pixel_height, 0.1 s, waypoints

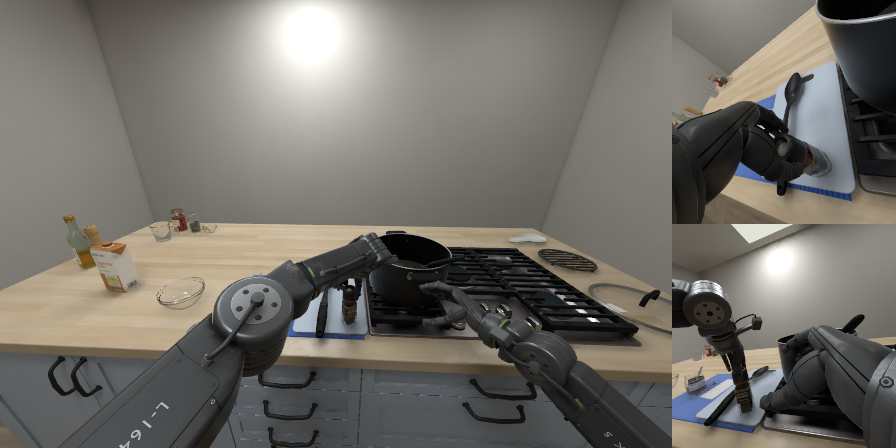R 206 355 414, -81 43 40, 19 -46 87, 66, tips 13 0 104, 17 79 106, 3 79 105, -11 79 103, -23 80 90. L 41 416 541, 0 100 0, 51 0 -86, 45, tips 12 -11 104, 17 -68 105, 4 -68 105, -10 -68 102, -23 -69 92. Camera 544, 0 36 93, 100 0 0

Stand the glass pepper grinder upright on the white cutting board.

R425303189499501500501t500500500i500500500m500500500r500500500l500500500 L350287138499499500517t500511500i500490500m500489500r500489500l500492499
